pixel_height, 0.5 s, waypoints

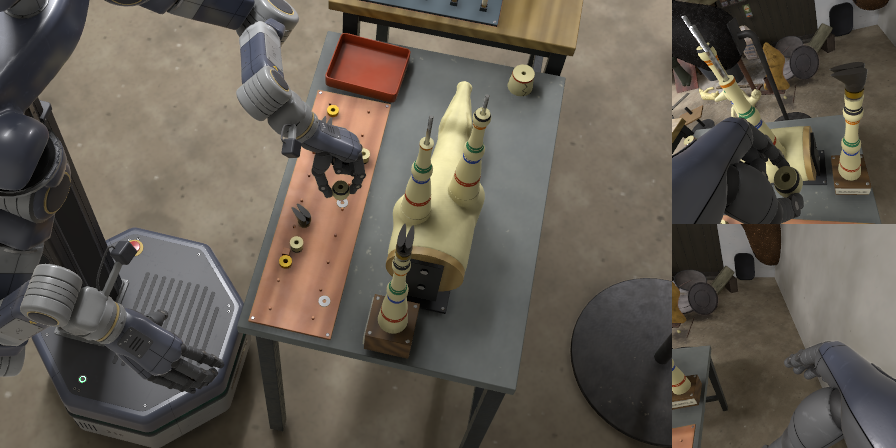R -204 1405 555, 34 87 36, 72 0 -69, 96, tips 15 -12 123, 21 106 124, 4 106 125, -13 107 122, -28 104 102. L 27 1498 872, 6 94 -33, -99 0 -17, 15, tips 15 -25 124, 15 -65 125, 7 -45 63, -10 -43 56, -22 -42 51. Base. Camera 1847, 1 88 47, 100 -1 0

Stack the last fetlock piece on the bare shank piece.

R187340442 L414114511500530500485t501486496i502514496m500500500r500500500l500500500 B500500500
